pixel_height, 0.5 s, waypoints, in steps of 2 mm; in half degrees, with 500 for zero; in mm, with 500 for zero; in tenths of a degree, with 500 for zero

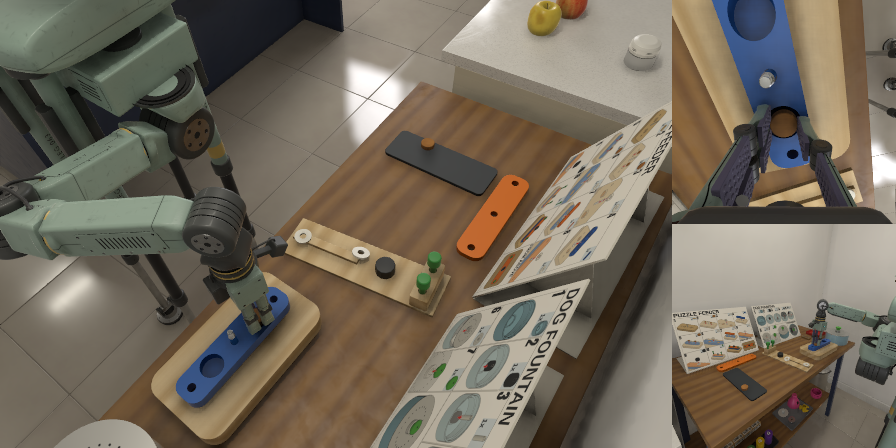R -195 758 399, 0 100 0, -60 0 80, 27. Base. Camera 1689, -6 80 60, 100 8 0

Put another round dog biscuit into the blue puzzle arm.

R253311466500500500515 B500500500
